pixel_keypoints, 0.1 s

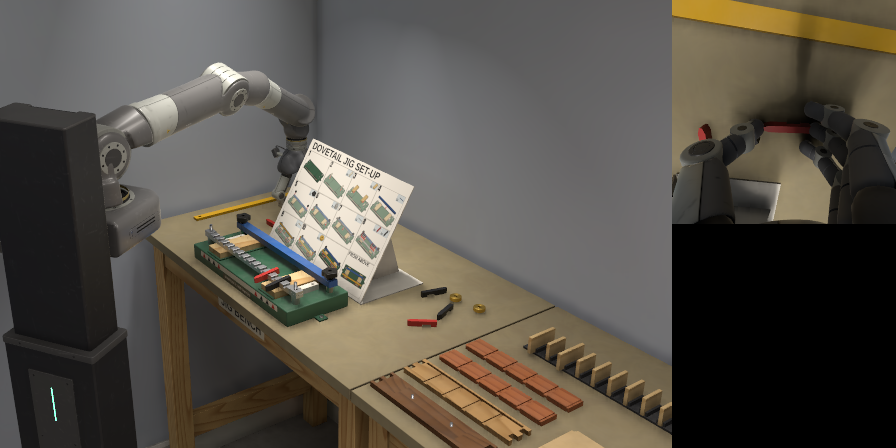R -110 -54 2669, 0 91 41, 76 -26 60, 61, tips 0 -39 175, 30 35 177, 0 45 178, -30 34 177. Base. Camera 1053, 0 -91 -40

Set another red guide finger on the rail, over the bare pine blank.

R460410500452473501470464498t500505500i500499501m500490500r500499501 B500500500
